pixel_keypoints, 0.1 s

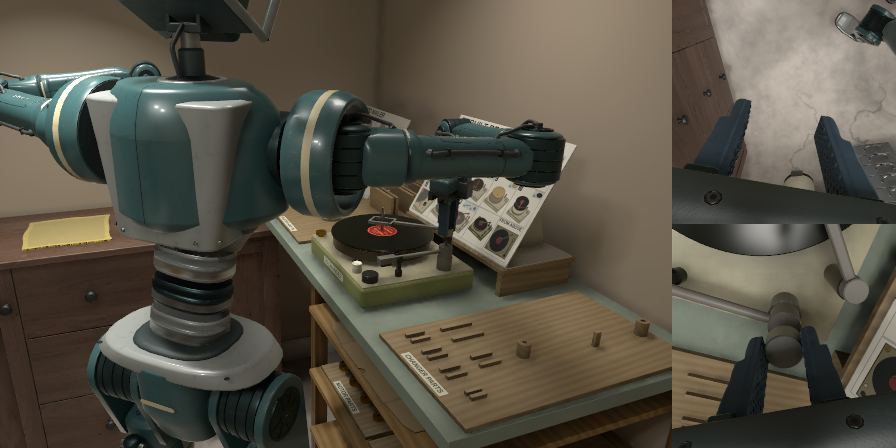R 244 8 1225, -2 94 35, 61 -27 74, 26. L -409 -121 1266, -1 94 35, 0 35 -94, 50. Base. Camera 583, 1 -94 -35

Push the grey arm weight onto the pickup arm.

R614431503607512511611507495 L315340500 B500500500
